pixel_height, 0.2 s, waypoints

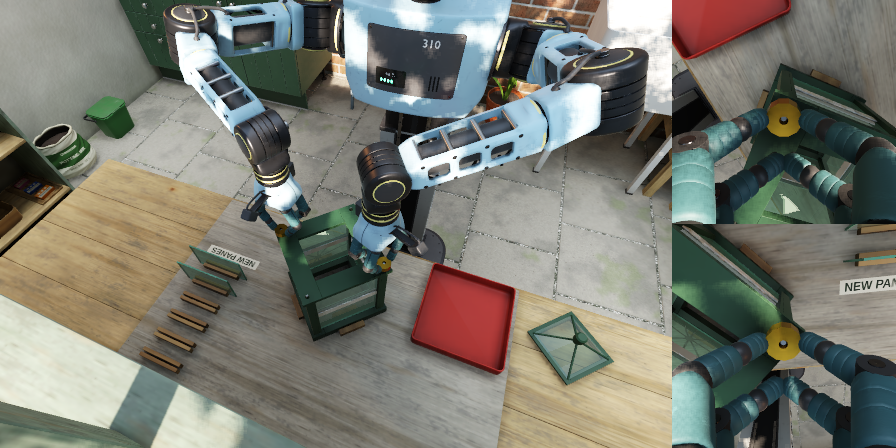R -131 588 445, 0 100 0, -88 0 47, 19, tips 19 -18 130, 19 17 131, -19 5 127, -19 -7 127. L 48 588 357, 0 100 1, -72 0 -69, 20, tips 18 17 130, 19 -18 130, -19 -6 127, -19 6 126. Camera 810, -4 80 59, 100 5 0

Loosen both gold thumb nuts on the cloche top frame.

R279220222500419500486t500512496i500479492m500492496r500508497 L373260222500419500485t500488496i500517493m500506496r500494496
